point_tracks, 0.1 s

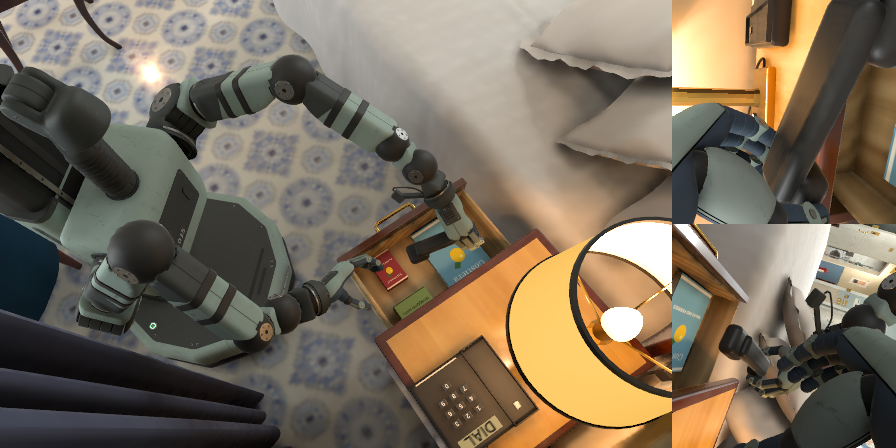R 66 124 1016, 84 32 44, 21 -94 28, 63, tips 13 2 104, 18 77 105, 3 77 105, -10 78 102. L 279 21 1110, 58 24 78, -25 -86 45, 38, tips 12 -12 104, 17 -63 105, 3 -63 105, -11 -63 102. Camera 1247, -8 -37 -92
0: (316.5, 268.7, 0.963)
1: (364.7, 306.6, 1.004)
2: (372.7, 265.6, 1.027)
3: (0.013, 0.002, 0.104)
4: (0.018, 0.077, 0.105)
5: (0.003, 0.077, 0.105)
6: (-0.010, 0.078, 0.102)
10: (441.6, 218.7, 1.017)
11: (460.0, 221.2, 1.123)
12: (469.8, 244.6, 1.097)
13: (0.012, -0.012, 0.104)
14: (0.017, -0.063, 0.105)
15: (0.003, -0.063, 0.105)
16: (-0.011, -0.063, 0.102)

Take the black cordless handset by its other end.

0: (318.7, 258.0, 0.972)
1: (366.4, 295.9, 1.013)
2: (374.4, 255.7, 1.036)
5: (0.003, 0.078, 0.105)
10: (433.0, 228.4, 1.000)
11: (457.7, 236.7, 1.097)
12: (461.8, 255.3, 1.077)
13: (0.015, -0.048, 0.093)
14: (0.017, -0.043, 0.100)
15: (0.003, -0.053, 0.102)
16: (-0.010, -0.060, 0.101)
